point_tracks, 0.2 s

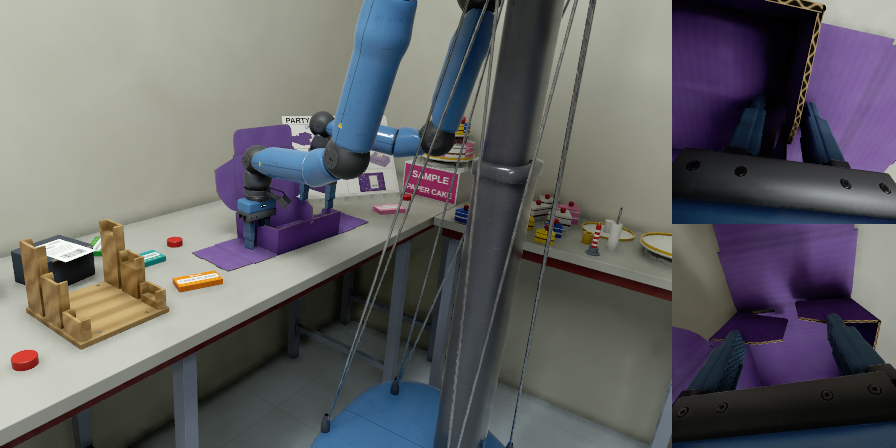R -58 -71 1598, -9 93 35, 78 29 -56, 86. L -212 48 1443, -7 94 34, -66 21 -72, 38. Camera 559, 6 -94 -34
0: (318.6, 159.5, 1.557)
1: (302.0, 194.5, 1.628)
2: (329.1, 203.8, 1.569)
10: (256.1, 198.0, 1.403)
11: (246.9, 243.7, 1.422)
12: (263.6, 238.4, 1.465)

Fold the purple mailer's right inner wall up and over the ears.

0: (319.3, 166.6, 1.564)
1: (303.4, 201.8, 1.635)
2: (331.2, 210.6, 1.573)
10: (256.1, 198.9, 1.406)
11: (252.5, 242.9, 1.438)
12: (258.3, 241.1, 1.453)
